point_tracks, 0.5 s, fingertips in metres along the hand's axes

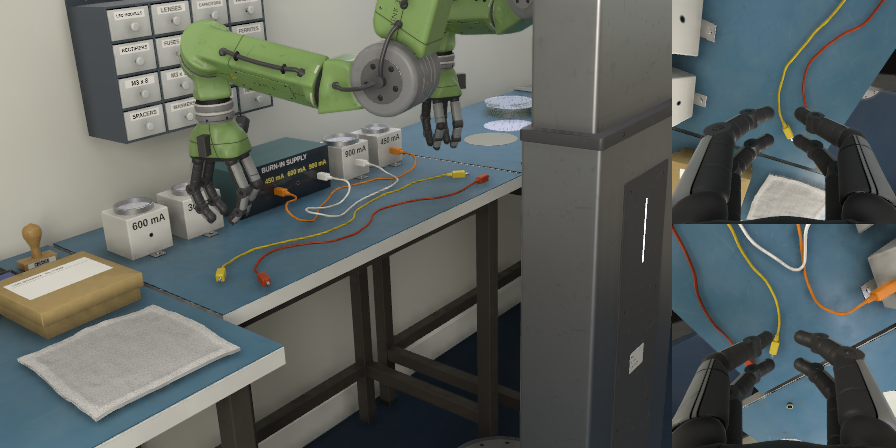R 221 -175 1649, 7 94 33, -22 -31 92, 23, tips 19 -19 146, 18 19 147, -18 19 147, -18 -20 147. L -173 -21 1262, 7 93 35, 91 8 -40, 22, tips 19 19 146, 18 -19 146, -18 -20 147, -18 20 147. Base. Camera 1248, -7 -94 -34
0: (439.3, 81.7, 1.609)
1: (444.3, 141.4, 1.629)
2: (437.3, 137.0, 1.668)
3 thumb: (0.019, -0.019, 0.146)
4 index: (0.018, 0.019, 0.147)
5 middle: (-0.018, 0.019, 0.147)
6 ring: (-0.018, -0.020, 0.147)
10: (217.2, 137.0, 1.221)
11: (238.0, 210.9, 1.254)
12: (215.5, 209.1, 1.271)
13 thumb: (0.019, 0.019, 0.146)
14 index: (0.018, -0.019, 0.146)
15 middle: (-0.018, -0.020, 0.147)
16 ring: (-0.018, 0.020, 0.147)
base: (0.000, 0.000, 0.000)

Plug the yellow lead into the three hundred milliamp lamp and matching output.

0: (443.8, 84.8, 1.601)
1: (445.8, 145.0, 1.621)
2: (444.4, 140.0, 1.661)
4 index: (0.018, 0.019, 0.146)
5 middle: (-0.018, 0.020, 0.147)
6 ring: (-0.018, -0.019, 0.146)
10: (208.2, 154.1, 1.198)
11: (231.0, 227.9, 1.236)
12: (204.9, 228.2, 1.243)
16 ring: (-0.018, 0.019, 0.147)
